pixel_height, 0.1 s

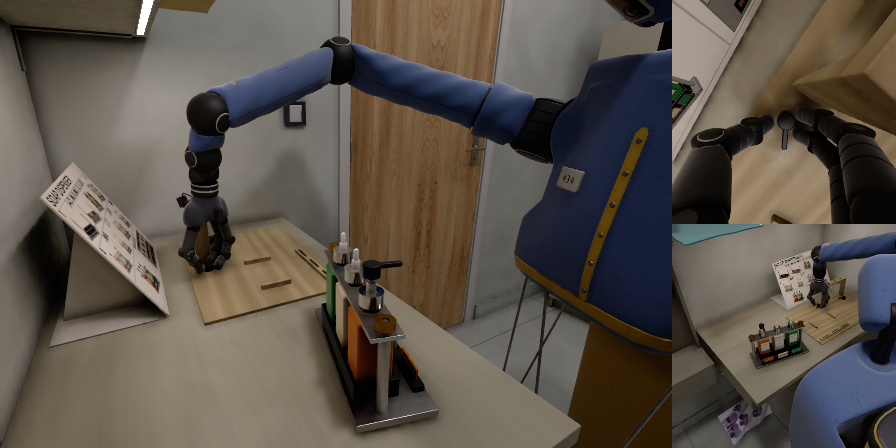R -318 369 817, -10 99 8, 50 -2 87, 26, tips 0 -25 176, 15 25 178, -15 23 178. Base. Camera 401, 0 31 95, 100 0 0

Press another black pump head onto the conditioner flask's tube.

R207261032500500500504t500497500i500501501m500503501 B500500500
